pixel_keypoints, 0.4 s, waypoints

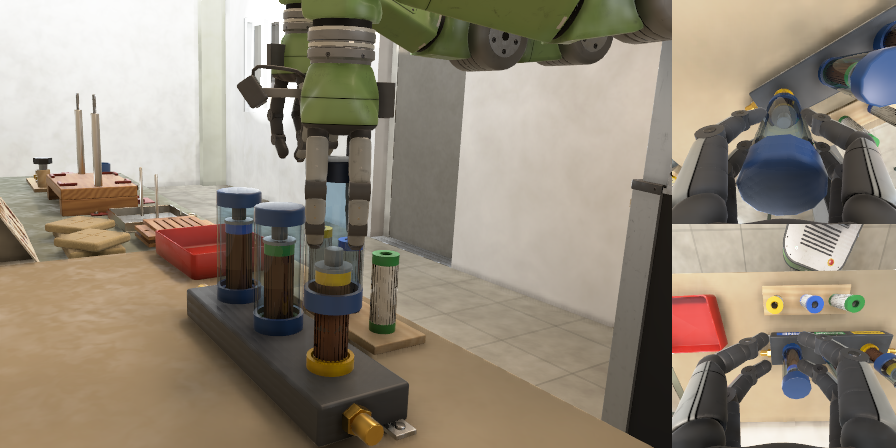R -45 -103 812, -3 98 21, 53 19 -82, 31, tips 18 -24 147, 18 23 147, -18 23 147, -18 -23 147. L -1 3 560, -3 98 21, -1 -21 98, 35, tips 19 25 145, 18 -26 145, -18 -26 146, -18 26 145. Base. Camera 300, 3 -98 -21

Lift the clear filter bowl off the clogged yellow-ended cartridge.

R468250498457384500477389496t500500500i500500500m500500500r500500500 L505193464501396455502403478t499461479i501555462m501555462r501446463 B500500500
